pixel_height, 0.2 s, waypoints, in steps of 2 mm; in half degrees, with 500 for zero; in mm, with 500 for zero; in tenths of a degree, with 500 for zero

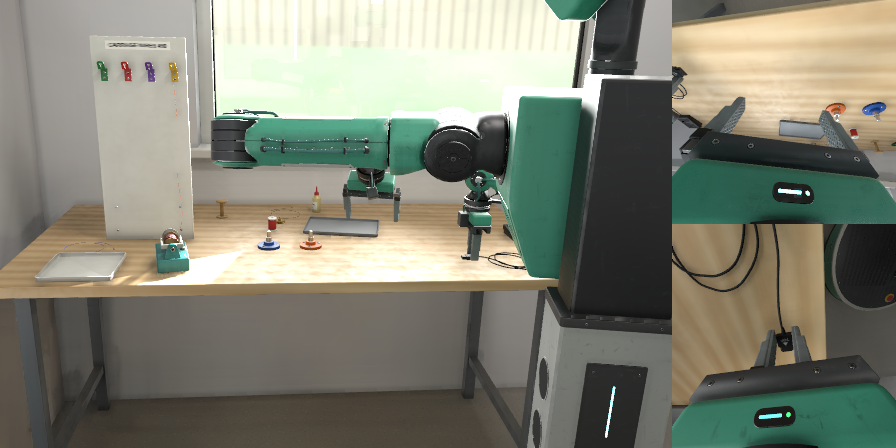R 371 549 1570, 0 100 1, 6 1 -100, 23. L 102 440 1543, 8 90 43, -98 0 19, 110. Base. Camera 1375, 1 29 96, 100 -2 0

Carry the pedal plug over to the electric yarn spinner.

R477241424501505500477 L371213468498500501500
